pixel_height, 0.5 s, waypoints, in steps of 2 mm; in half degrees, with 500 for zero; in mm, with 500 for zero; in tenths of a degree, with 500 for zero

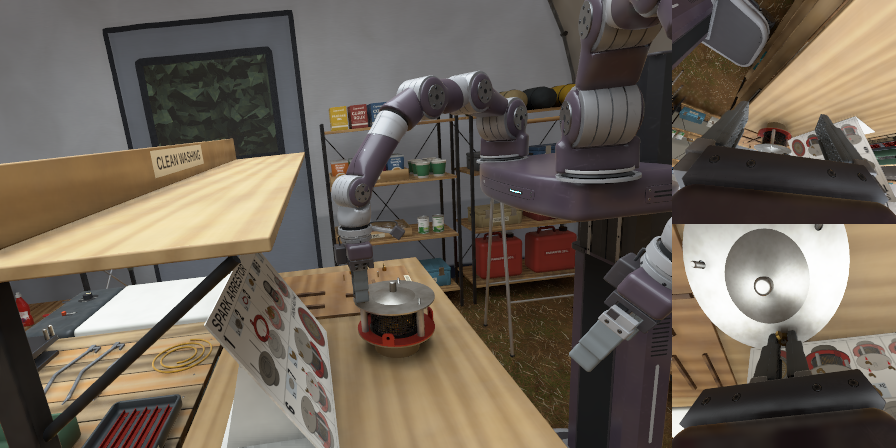R 18 352 795, 0 100 1, 13 1 -99, 13. L 320 303 465, -26 87 41, -84 1 -54, 94. Base. Camera 1271, -2 23 97, 99 10 0

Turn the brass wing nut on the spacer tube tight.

R361293459500560500487 L605340484 B500500500
